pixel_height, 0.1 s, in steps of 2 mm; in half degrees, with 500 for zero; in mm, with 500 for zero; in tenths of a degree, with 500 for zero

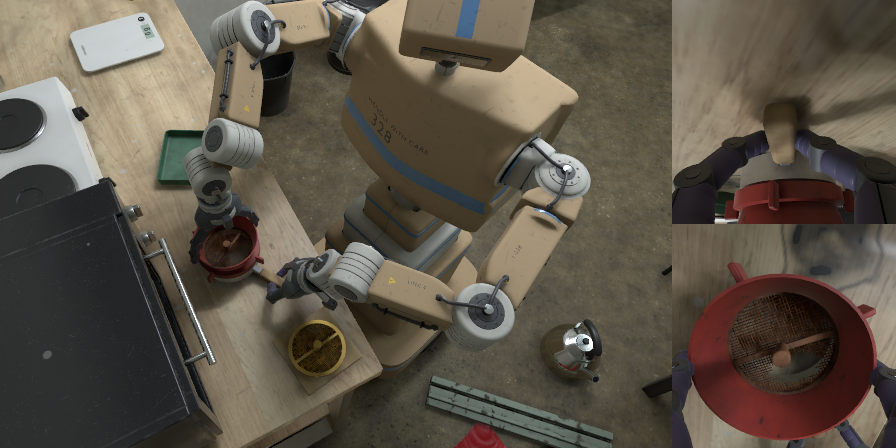R -180 942 500, -1 100 0, 79 0 61, 123, tips 0 -73 146, 0 66 146. L -76 1002 436, -48 83 30, -53 0 -85, 15, tips 0 15 145, 0 -17 146. Base. Camera 1823, 4 87 50, 100 -5 0

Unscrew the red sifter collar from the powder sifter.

R225239439501445498485t500536507i500449500 L276280411500500500485t500473485i500541474 B500500500
